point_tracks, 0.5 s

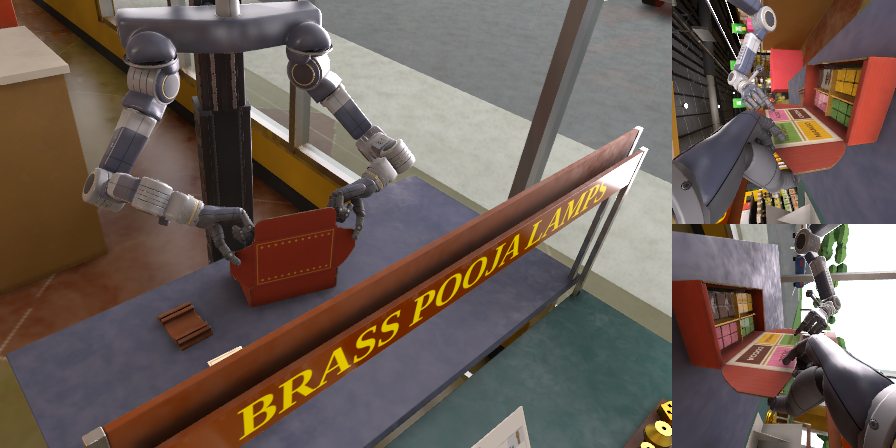R -198 63 1200, 56 83 4, 69 -49 54, 34, tips 15 13 124, 15 81 125, 6 44 74, -10 40 66, -21 39 60. L 13 19 1280, -13 97 -22, 98 15 11, 34, tips 15 -13 125, 15 -80 126, 6 -44 74, -10 -40 66, -22 -39 60. Base. Camera 963, 7 -80 -60
0: (216.6, 206.5, 1.195)
1: (237.5, 257.2, 1.185)
2: (256.2, 244.7, 1.214)
3: (0.015, 0.013, 0.124)
4: (0.015, 0.081, 0.125)
5: (0.006, 0.044, 0.074)
6: (-0.010, 0.040, 0.066)
7: (-0.021, 0.039, 0.060)
10: (346.4, 183.3, 1.306)
11: (351.4, 232.7, 1.283)
12: (329.2, 229.2, 1.277)
13: (0.015, -0.013, 0.125)
14: (0.015, -0.080, 0.126)
15: (0.006, -0.044, 0.074)
16: (-0.010, -0.040, 0.066)
17: (-0.022, -0.039, 0.060)
base: (0.000, 0.000, 0.000)

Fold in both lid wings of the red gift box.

0: (231.4, 199.3, 1.224)
1: (236.1, 252.1, 1.201)
2: (259.0, 245.2, 1.220)
4: (0.015, 0.080, 0.125)
6: (-0.010, 0.040, 0.067)
7: (-0.021, 0.038, 0.060)
10: (328.7, 182.2, 1.309)
11: (347.4, 228.7, 1.297)
12: (326.4, 230.9, 1.277)
14: (0.014, -0.081, 0.126)
15: (0.006, -0.043, 0.074)
16: (-0.010, -0.040, 0.067)
17: (-0.021, -0.039, 0.059)
